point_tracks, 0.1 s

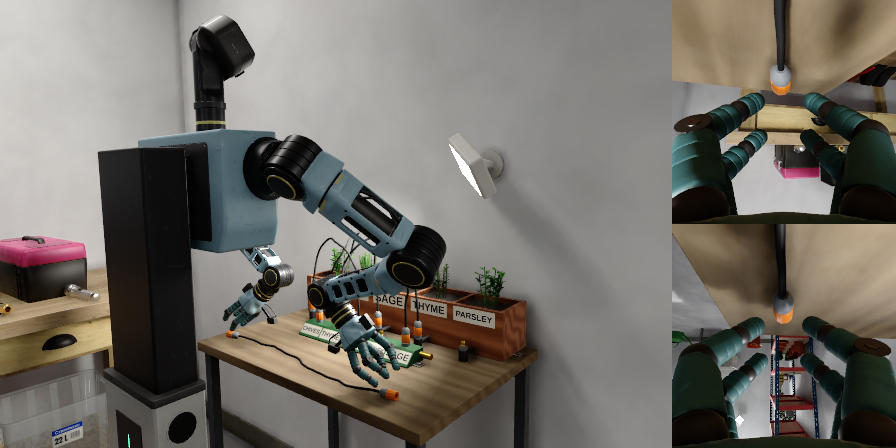R 105 325 1084, 58 76 -30, 58 -11 81, 30, tips 18 -23 131, 19 23 131, -19 23 131, -19 -23 131. L -300 287 1481, -63 64 43, -48 11 -87, 31, tips 19 24 131, 19 -24 131, -19 -23 131, -19 23 131. Base. Camera 1305, -2 -99 -11
0: (350.7, 326.6, 1.120)
1: (377.1, 375.9, 1.063)
2: (388.5, 367.7, 1.104)
3: (0.018, -0.023, 0.131)
4: (0.019, 0.023, 0.131)
5: (-0.019, 0.023, 0.131)
6: (-0.019, -0.023, 0.131)
10: (257.1, 295.9, 1.430)
11: (228.6, 321.6, 1.459)
12: (239.9, 316.8, 1.504)
13: (0.019, 0.024, 0.131)
14: (0.019, -0.024, 0.131)
15: (-0.019, -0.023, 0.131)
16: (-0.019, 0.023, 0.131)
base: (0.000, 0.000, 0.000)

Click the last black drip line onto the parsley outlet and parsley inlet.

0: (354.0, 333.0, 1.116)
1: (380.6, 382.9, 1.059)
2: (392.0, 374.4, 1.100)
10: (254.7, 300.0, 1.437)
11: (226.5, 325.3, 1.467)
12: (238.0, 320.5, 1.512)
16: (-0.019, 0.024, 0.131)
